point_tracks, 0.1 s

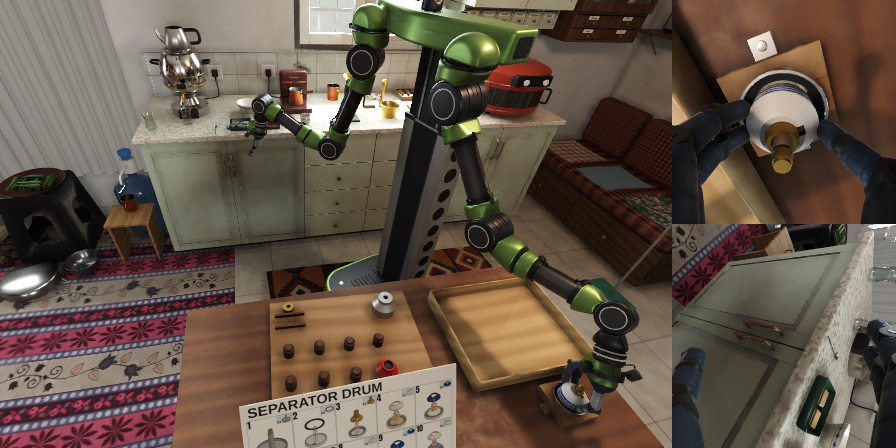R -448 -395 1618, -78 28 57, -54 -76 -37, 126, tips 0 -75 146, 12 74 147, -12 74 147. L 602 424 861, -6 77 64, -21 62 -76, 53, tips 0 35 145, 12 -35 147, -12 -35 147. Base. Camera 902, 6 -77 -64
0: (256.4, 128.1, 1.550)
1: (249.7, 152.0, 1.645)
2: (229.8, 125.8, 1.591)
3: (0.000, -0.075, 0.146)
4: (0.012, 0.074, 0.147)
5: (-0.012, 0.074, 0.147)
10: (601.6, 368.6, 0.784)
11: (579.8, 407.2, 0.833)
12: (570.4, 378.1, 0.889)
13: (0.000, 0.035, 0.145)
14: (0.012, -0.035, 0.147)
15: (-0.012, -0.035, 0.147)
base: (0.000, 0.000, 0.000)

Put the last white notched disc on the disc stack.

10: (604.0, 366.5, 0.778)
11: (582.3, 406.7, 0.825)
12: (571.9, 375.4, 0.885)
13: (0.000, 0.038, 0.145)
14: (0.012, -0.039, 0.147)
15: (-0.012, -0.039, 0.147)
